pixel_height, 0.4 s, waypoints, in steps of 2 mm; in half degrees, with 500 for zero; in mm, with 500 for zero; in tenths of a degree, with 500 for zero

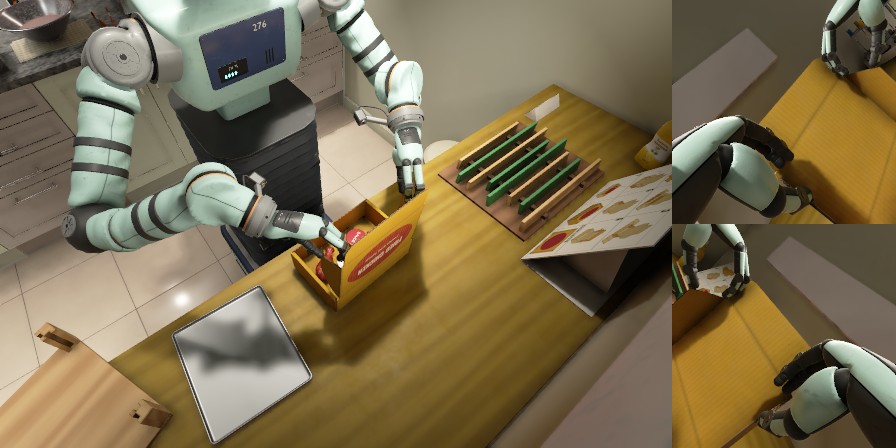R -25 501 294, 44 89 -12, 86 -45 -24, 28, tips 12 19 105, 18 59 105, 4 60 105. L 115 499 417, 6 89 -45, -13 46 88, 32, tips 15 -17 104, 18 -60 105, 4 -63 105. Base. Camera 1445, -2 82 57, 100 3 0

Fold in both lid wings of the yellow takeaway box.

R319260479533504502502t502499500i500501500m500500500 L420181480507496532498t498499500i500500500m500502500 B500500500
